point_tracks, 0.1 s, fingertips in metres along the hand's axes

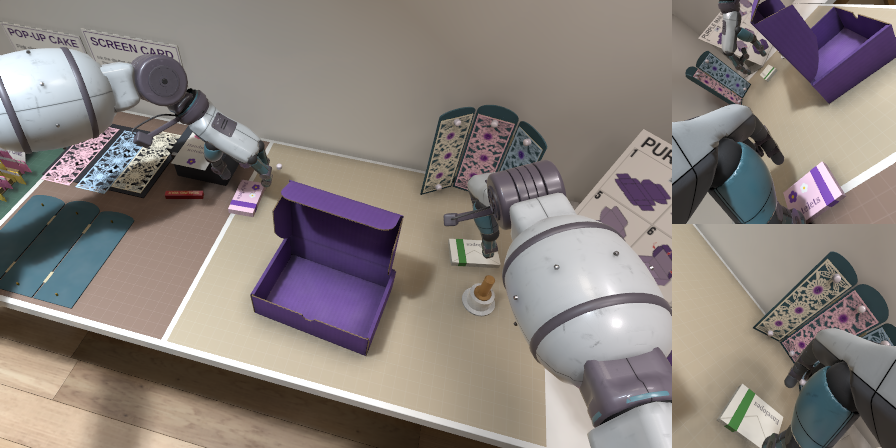R 278 11 868, 19 62 76, 2 -78 63, 45, tips 21 13 153, 21 103 155, 9 54 93. L -185 -97 942, 2 46 89, -97 -19 12, 43, tips 21 -15 153, 22 -101 155, 9 -54 93. Base. Camera 745, 3 -63 -77
0: (486.7, 185.2, 0.777)
1: (486.0, 242.7, 0.847)
2: (479.6, 215.6, 0.888)
3 thumb: (0.021, 0.013, 0.153)
4 index: (0.021, 0.103, 0.155)
5 middle: (0.009, 0.054, 0.093)
10: (231.3, 138.5, 0.835)
11: (229.6, 172.6, 0.945)
12: (258.8, 178.1, 0.938)
13 thumb: (0.021, -0.015, 0.153)
14 index: (0.022, -0.101, 0.155)
15 middle: (0.009, -0.054, 0.093)
base: (0.000, 0.000, 0.000)

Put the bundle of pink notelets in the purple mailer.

0: (486.7, 185.4, 0.777)
1: (485.9, 242.9, 0.848)
2: (479.6, 215.7, 0.889)
10: (231.8, 140.7, 0.839)
11: (229.9, 174.5, 0.949)
12: (259.0, 179.7, 0.942)
13 thumb: (0.021, -0.014, 0.153)
15 middle: (0.009, -0.054, 0.092)
